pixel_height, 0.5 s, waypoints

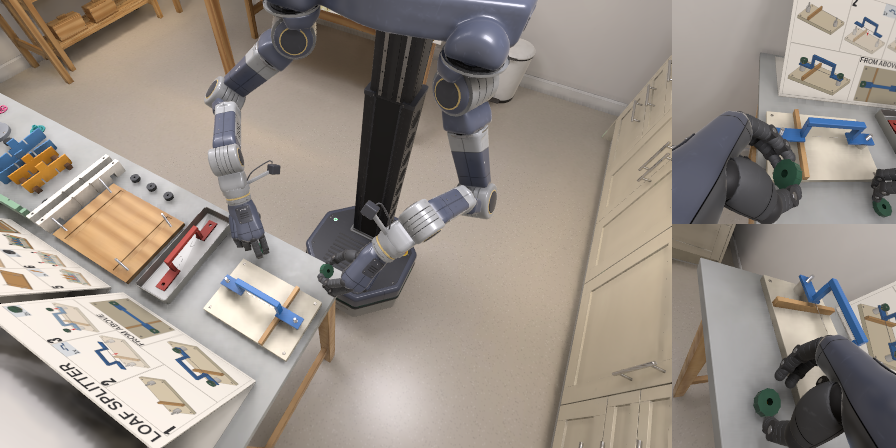R -199 804 464, -1 100 0, 34 0 -94, 40, tips 15 19 124, 24 74 125, 6 74 126, -10 40 66, -21 39 59. L -15 705 337, -66 67 35, 32 -17 93, 22, tips 15 -29 124, 23 -65 125, 5 -66 125, -10 -43 56, -22 -42 51. Base. Camera 847, 0 84 55, 100 -1 0

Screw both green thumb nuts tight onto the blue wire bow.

R260246019500500500483t500509500i500490500m500491499r500500500l501499499 L327270142501500500485t501475491i498513496m500513495r500501500l500500500 B500500500
